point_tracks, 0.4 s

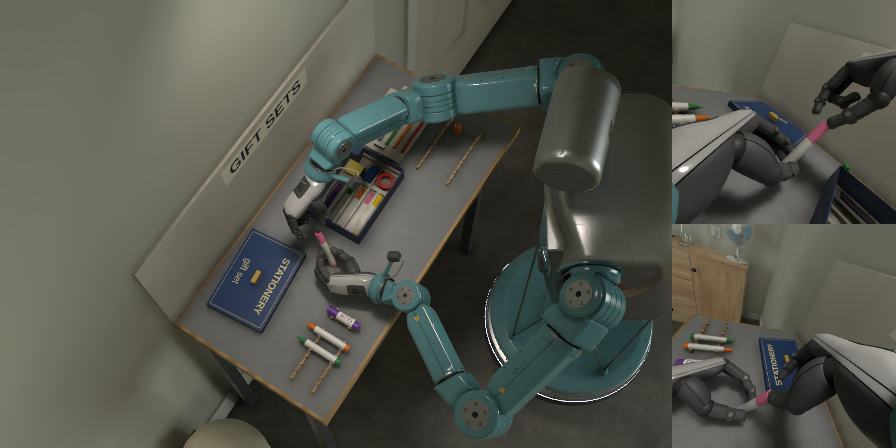R -53 15 1833, 21 66 72, -90 42 -13, 10, tips 15 29 124, 15 66 126, 6 44 74. L -15 68 1896, -38 -62 69, 90 -42 12, 10, tips 16 -35 124, 24 -60 125, 7 -59 125. Base. Camera 1799, -7 -41 -91
0: (296.6, 191.4, 1.747)
1: (316.5, 226.8, 1.835)
2: (303.8, 232.8, 1.831)
3: (0.015, 0.029, 0.124)
4: (0.015, 0.066, 0.126)
5: (0.006, 0.044, 0.074)
10: (349.5, 289.9, 1.813)
11: (334.1, 250.8, 1.897)
12: (322.0, 256.5, 1.894)
13: (0.016, -0.035, 0.124)
14: (0.024, -0.060, 0.125)
15: (0.007, -0.059, 0.125)
base: (0.000, 0.000, 0.000)

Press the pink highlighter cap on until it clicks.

0: (294.2, 184.1, 1.731)
1: (315.0, 219.9, 1.820)
2: (300.6, 226.7, 1.816)
3: (0.015, 0.026, 0.125)
4: (0.015, 0.066, 0.125)
10: (349.5, 289.4, 1.812)
11: (332.1, 251.1, 1.895)
12: (324.0, 254.9, 1.893)
13: (0.017, -0.050, 0.119)
14: (0.023, -0.053, 0.123)
15: (0.006, -0.052, 0.122)
